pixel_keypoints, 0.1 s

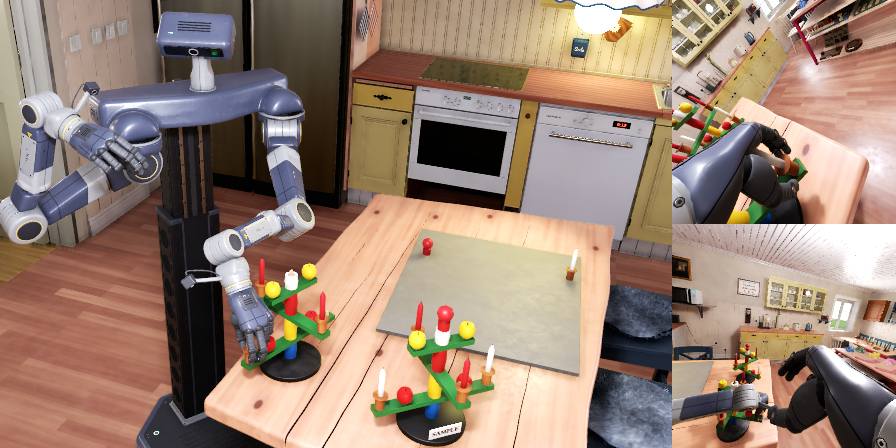R -420 -118 1462, 64 66 40, 54 -1 -84, 46, tips 15 16 125, 23 77 126, 6 78 126, -10 40 66, -21 39 59. L -191 281 1530, 2 90 44, -57 -36 74, 37, tips 15 -21 124, 24 -73 126, 6 -73 125, -10 -41 63, -21 -39 57. Base. Camera 1063, 4 -89 -46

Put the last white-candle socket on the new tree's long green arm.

R257355500296417502306413498t500500500m500500500r500501499l500501499 L409619499408679498418697501t500500501i500500500m500500500r500500502l500500502 B500500500
